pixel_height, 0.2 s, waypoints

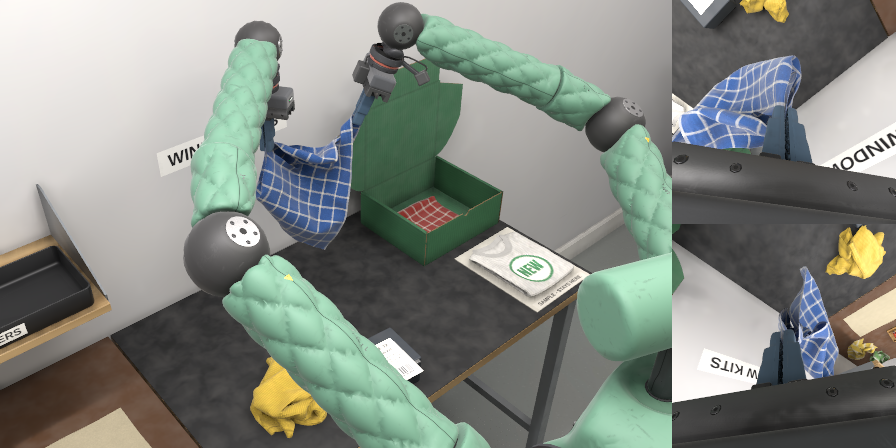R 34 735 1367, -39 92 -4, 11 1 -99, 2. L -149 751 1291, 0 100 0, -96 0 28, 2. Base. Camera 1223, -1 59 81, 100 2 0

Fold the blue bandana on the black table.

R356110501502483483501 L265149459500501500498 B500500500
